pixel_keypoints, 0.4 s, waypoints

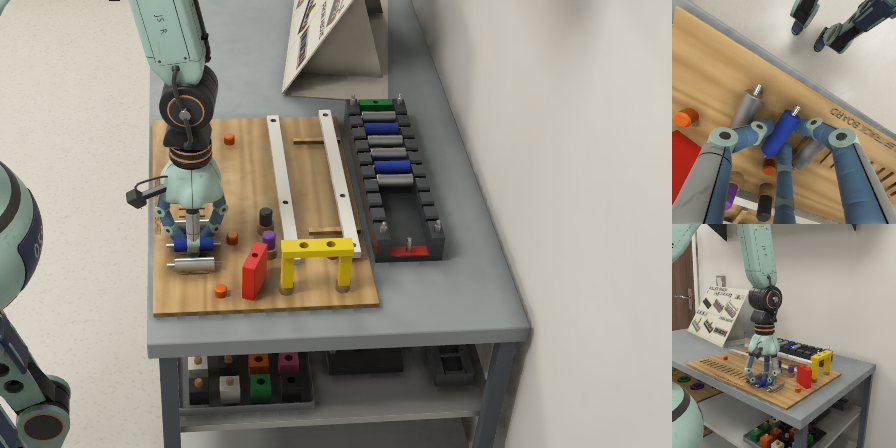R -212 23 1645, -6 77 63, -13 -63 76, 26, tips 0 -21 148, 18 11 148, -18 11 147. Base. Camera 1951, 6 -77 -63

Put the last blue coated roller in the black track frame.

R355425500357531505356513496t500507495i491494494m508494494 B500500500
